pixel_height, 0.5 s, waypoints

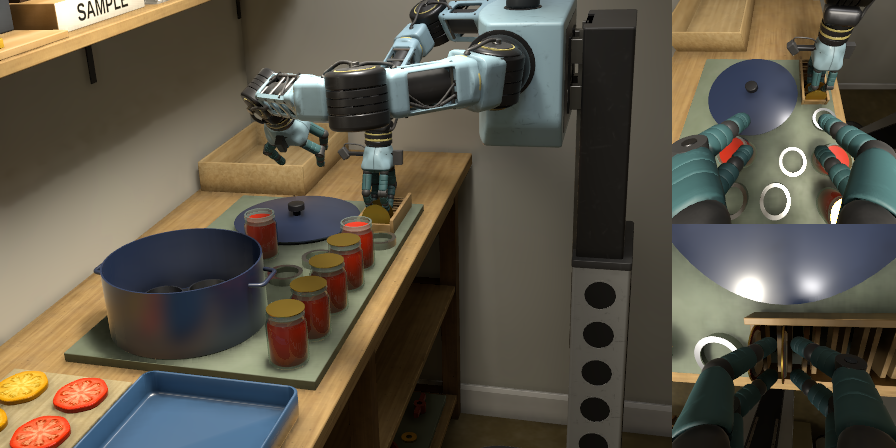R 52 707 1887, -3 99 -10, 30 10 95, 12, tips 19 -14 131, 19 14 131, -19 14 131, -19 -14 131. L -100 528 1726, 21 71 67, 95 0 -30, 64, tips 18 40 131, 19 -40 131, -19 -41 131, -19 41 131. Base. Camera 777, -2 37 93, 100 6 0

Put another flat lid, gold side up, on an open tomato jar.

R379204069500500500489t500505500i500494500m500495500r500505500 L301151249500500500501t500500500i500500500m500499500r500500500 B500500500
